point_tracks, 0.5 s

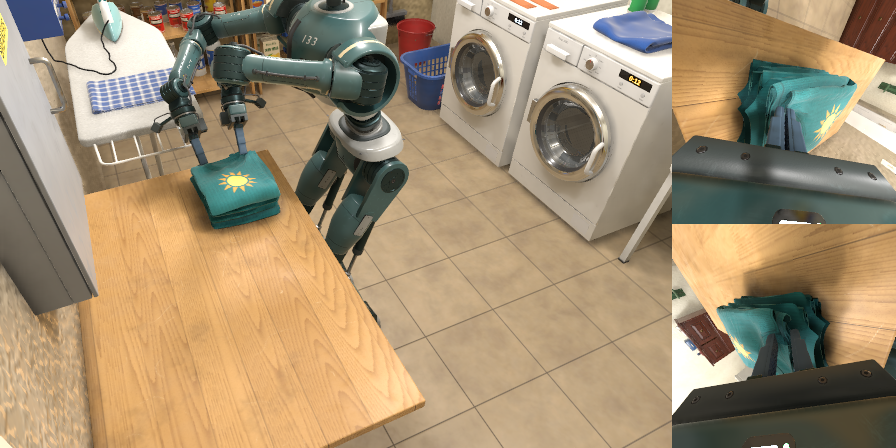R -375 -177 1447, 37 93 5, -29 6 96, 19. L -268 -212 1476, 18 98 4, 30 -2 -95, 2. Base. Camera 928, 0 -74 -68
0: (185.6, 120.1, 1.440)
1: (202.2, 158.8, 1.428)
2: (201.7, 161.3, 1.465)
10: (233.7, 108.0, 1.471)
11: (242.2, 148.7, 1.465)
12: (241.2, 149.9, 1.486)
base: (0.000, 0.000, 0.000)

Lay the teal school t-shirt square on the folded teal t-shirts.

0: (185.3, 119.8, 1.443)
1: (201.8, 158.3, 1.430)
2: (201.2, 161.0, 1.468)
10: (233.5, 108.1, 1.473)
11: (241.9, 148.7, 1.467)
12: (240.9, 149.9, 1.488)
